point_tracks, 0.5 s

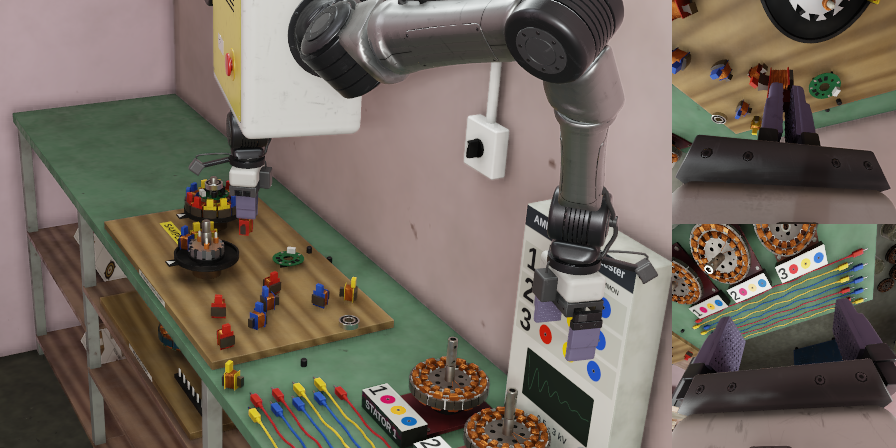R 310 146 1525, -4 91 42, 24 41 -88, 94. L -178 -26 2237, -4 91 42, 12 -41 90, 7. Base. Camera 1893, 4 -91 -42
0: (573.9, 251.3, 1.474)
1: (545.7, 310.2, 1.575)
2: (581.1, 352.0, 1.475)
10: (246.2, 153.6, 2.187)
11: (247.4, 207.1, 2.249)
12: (244.7, 212.6, 2.224)
base: (0.000, 0.000, 0.000)

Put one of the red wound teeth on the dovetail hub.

0: (573.8, 251.3, 1.475)
1: (545.6, 310.2, 1.575)
2: (581.1, 351.9, 1.475)
10: (227.1, 143.9, 2.247)
11: (230.2, 197.0, 2.306)
12: (224.7, 200.4, 2.289)
